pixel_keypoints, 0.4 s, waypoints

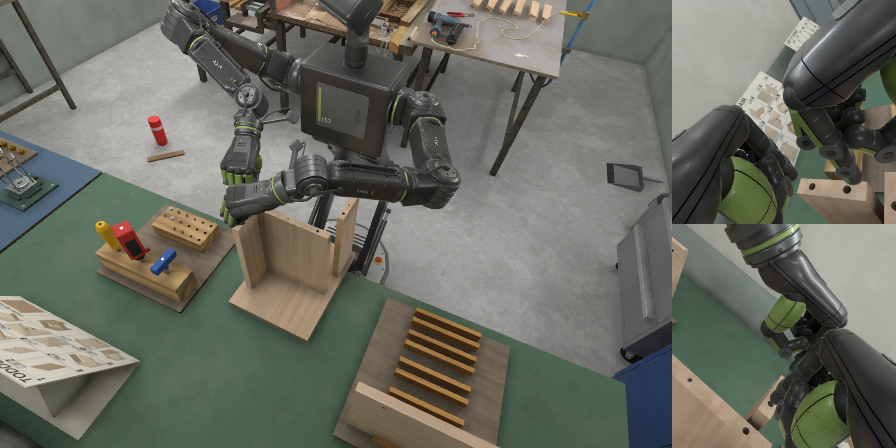R -197 -62 871, -1 87 50, -14 49 -86, 0, tips 21 44 80, 17 47 124, 6 44 75, -10 40 66, -22 39 60. L -220 -14 831, -39 55 74, 91 15 37, 0, tips 21 -44 80, 17 -47 124, 6 -43 74, -9 -40 66, -22 -39 60. Base. Camera 1778, 6 -64 -77

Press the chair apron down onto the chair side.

R409385500416456500413462500t500500500i499501500r500500500l500500500 L413438500t500500500i499499500m501500500r500500500l500500500 B500500500
